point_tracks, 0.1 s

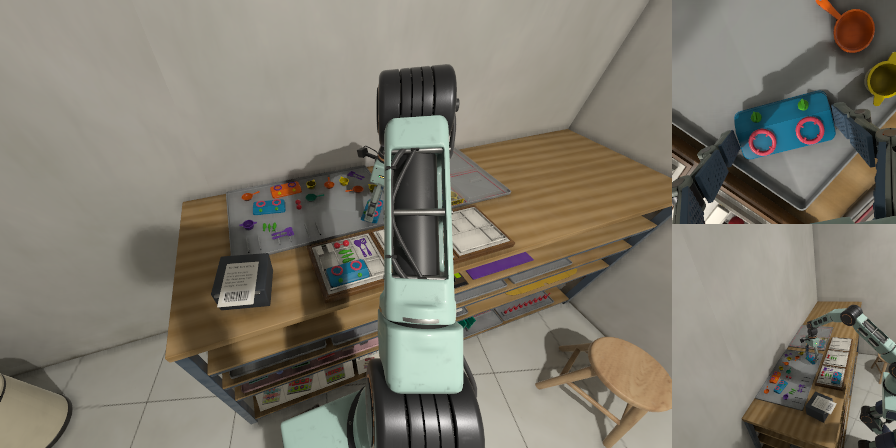R 123 -59 877, -12 67 73, 33 -66 67, 106. Base. Camera 603, 0 -71 -70
0: (381.6, 175.8, 0.790)
1: (367.7, 217.7, 0.835)
2: (376.8, 193.8, 0.919)
base: (0.000, 0.000, 0.000)

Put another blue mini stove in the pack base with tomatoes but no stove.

0: (381.7, 175.8, 0.790)
1: (368.1, 216.7, 0.838)
2: (376.4, 194.7, 0.916)
